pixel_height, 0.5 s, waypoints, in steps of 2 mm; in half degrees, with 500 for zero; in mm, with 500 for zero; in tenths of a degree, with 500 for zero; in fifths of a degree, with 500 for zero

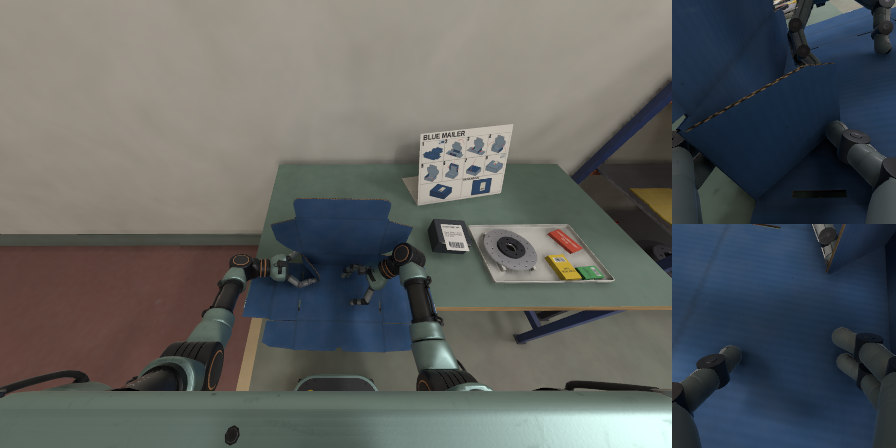R 47 723 298, -67 74 -8, -20 -7 98, 76, tips 0 -44 145, 12 47 147, -12 52 146. L -82 715 373, 94 29 17, 6 36 -93, 66, tips 0 44 146, 12 -37 146, -12 -41 146. Base. Head 0 52. Camera 1544, 0 78 62, 100 0 0

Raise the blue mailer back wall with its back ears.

R349290404500500499503t500495501i500500500m500495501 L316264411503511501469t500485498i500513498m500515498 B500500500 E499500
